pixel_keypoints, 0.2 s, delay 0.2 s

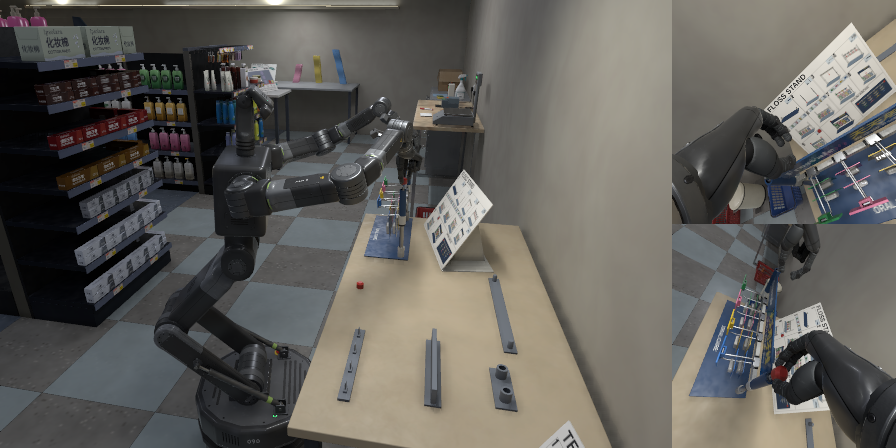R 244 -162 1651, -2 92 40, 52 -33 79, 16, tips 15 29 124, 24 60 125, 6 61 125, -10 43 56, -22 41 51. L 301 -287 1890, 8 92 39, -98 0 22, 21, tips 15 -29 125, 23 -65 125, 6 -65 126, -10 -40 66, -22 -39 59. Base. Camera 827, 1 -92 -40

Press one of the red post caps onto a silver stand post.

R569387502565437505567435498t501522492i498489496m499489495r500500500l501499501 L571352500t500500500i500501500m500500500r500500500l500500499 B500500500
